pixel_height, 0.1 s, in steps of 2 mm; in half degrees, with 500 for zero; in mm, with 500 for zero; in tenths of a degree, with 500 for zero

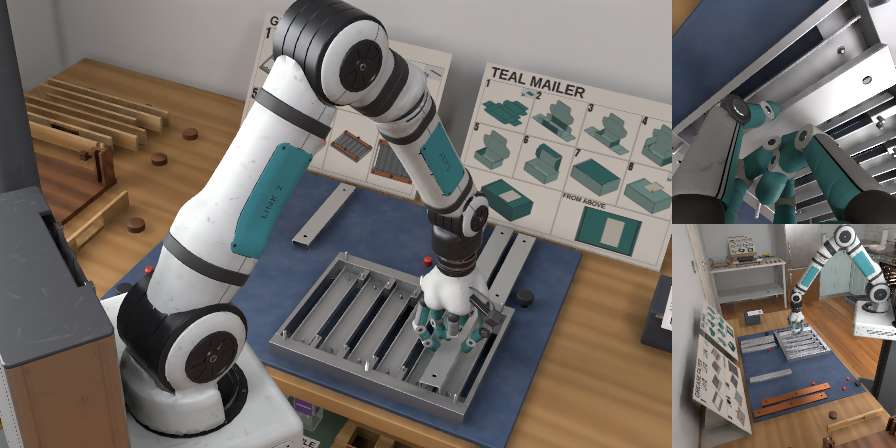R 226 983 1034, 9 100 -3, -90 9 44, 35, tips 0 -21 148, -20 7 92, 15 23 148, -14 23 148, 14 4 120. Base. Camera 1833, 2 59 81, 100 -4 0

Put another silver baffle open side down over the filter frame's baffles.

R451343421500501500485t500519490i500500501m496487495r504487495l502501497 B500500500
